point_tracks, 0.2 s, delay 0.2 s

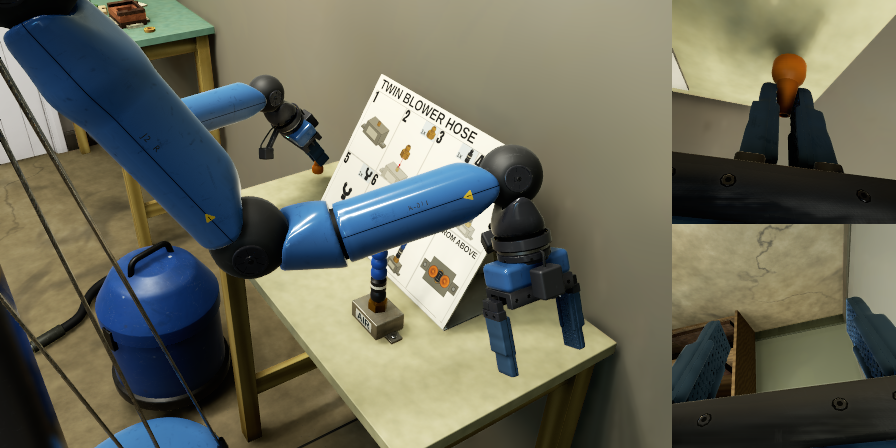R 256 158 824, 21 97 15, 90 -25 36, 94. L -39 -153 1503, 46 50 73, -58 -45 68, 14. Camera 779, -1 -83 -56
0: (523.7, 257.7, 0.806)
1: (503.1, 365.0, 0.804)
2: (575.1, 335.4, 0.844)
10: (290.8, 123.7, 1.415)
11: (313.6, 153.0, 1.514)
12: (322.1, 158.7, 1.491)

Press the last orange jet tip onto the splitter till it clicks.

0: (523.6, 257.8, 0.805)
1: (503.0, 365.2, 0.803)
2: (575.1, 335.5, 0.844)
10: (282.4, 109.2, 1.339)
11: (316.2, 148.3, 1.410)
12: (317.2, 152.7, 1.393)
